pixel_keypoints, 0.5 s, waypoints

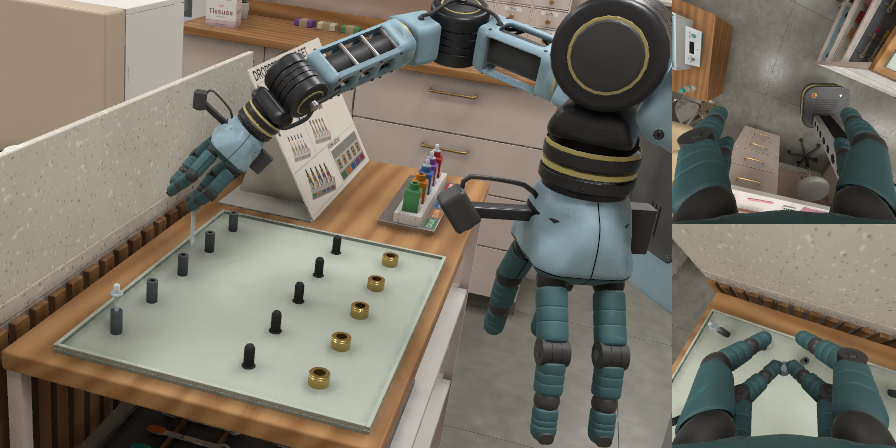R -214 -47 1223, -72 65 22, -6 -38 92, 23, tips 19 -20 131, 19 20 131, -19 10 132, -19 -10 132. L 144 98 591, -10 92 38, -6 -38 92, 112, tips 19 66 131, 19 -66 131, -19 -66 131, -19 66 131. Base. Camera 1459, 10 -92 -38

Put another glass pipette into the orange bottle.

R481332576425416583428404577t500500500i500500500m500491497r500510496 L740470501680640501735793501 B500500500
